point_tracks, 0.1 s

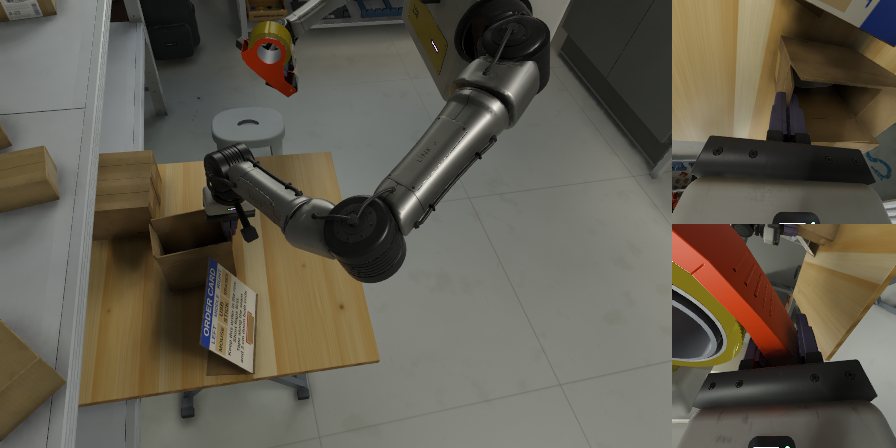R -155 -378 1269, 1 83 -56, -53 48 70, 30. L -225 3 1024, -19 62 76, -93 14 -34, 1. Base. Camera 1079, 7 -60 -80
0: (277.7, 47.7, 1.336)
1: (279.6, 70.2, 1.252)
2: (271.1, 83.5, 1.287)
10: (228.7, 185.7, 0.933)
11: (222.2, 225.3, 1.021)
12: (232.5, 223.9, 1.028)
base: (0.000, 0.000, 0.000)

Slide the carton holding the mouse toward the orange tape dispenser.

0: (277.7, 47.6, 1.336)
1: (277.0, 74.2, 1.262)
2: (273.6, 79.5, 1.276)
10: (234.3, 184.0, 0.937)
11: (227.6, 223.6, 1.025)
12: (237.2, 222.3, 1.031)
